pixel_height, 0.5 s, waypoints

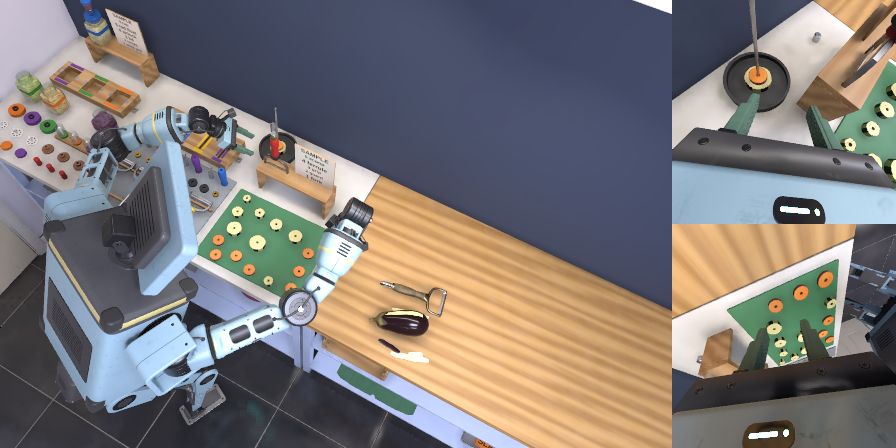R 52 1431 737, -37 93 4, -53 -18 -83, 44. L -230 1492 1155, 76 65 4, 5 1 -100, 66. Base. Camera 1612, 5 87 49, 100 -5 0

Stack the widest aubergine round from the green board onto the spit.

R327240180 L239172138499516500500
